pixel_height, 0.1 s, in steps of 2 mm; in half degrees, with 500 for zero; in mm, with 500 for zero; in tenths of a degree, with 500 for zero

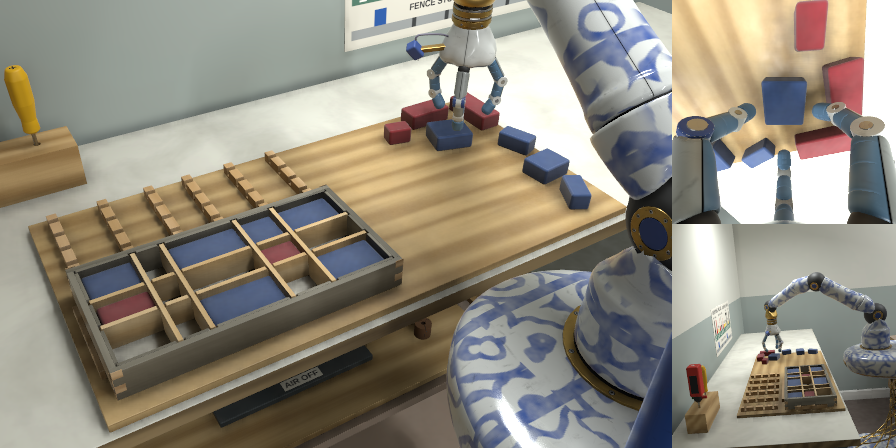R 209 557 1050, 1 100 0, 27 0 96, 73, tips 0 -44 146, 39 22 147, -38 22 146. Base. Camera 1427, 0 60 80, 100 0 0

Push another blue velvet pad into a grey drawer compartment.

R461109435500500500501t500500500i500500500m500500500
